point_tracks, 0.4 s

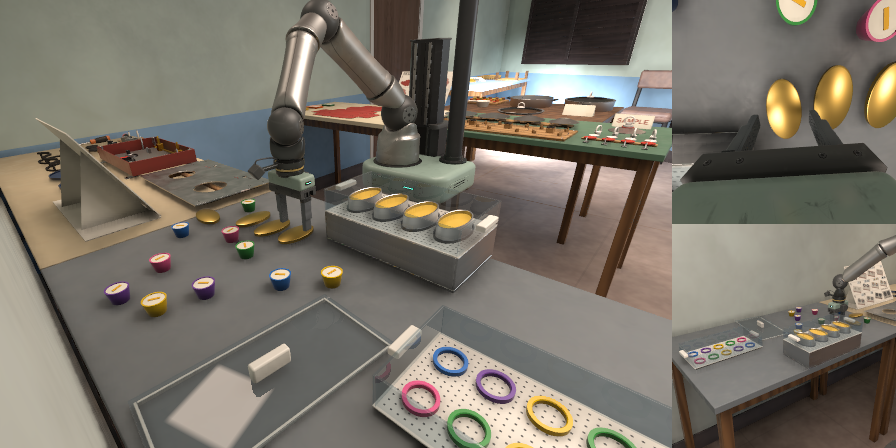R -99 -7 855, 4 90 43, -75 -26 61, 71. Base. Camera 405, -4 -90 -43
0: (289.3, 171.9, 0.804)
1: (307.2, 224.8, 0.828)
2: (281.7, 215.3, 0.883)
base: (0.000, 0.000, 0.000)

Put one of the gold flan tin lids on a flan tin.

0: (289.9, 178.2, 0.810)
1: (307.6, 230.6, 0.834)
2: (282.4, 220.7, 0.890)
